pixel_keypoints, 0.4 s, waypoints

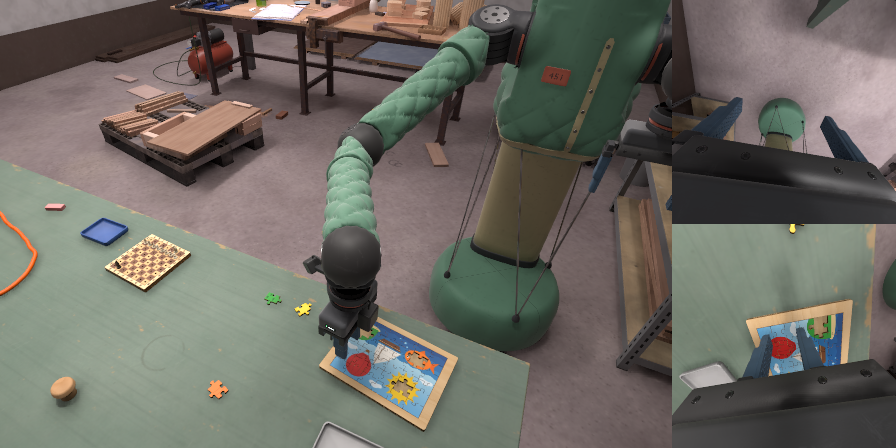R 21 206 693, 0 77 64, 52 -54 66, 35. L 526 -55 702, 0 77 63, -89 -29 35, 110. Camera 637, 0 -77 -63

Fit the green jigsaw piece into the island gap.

R440536614438618603453589601 L828359501
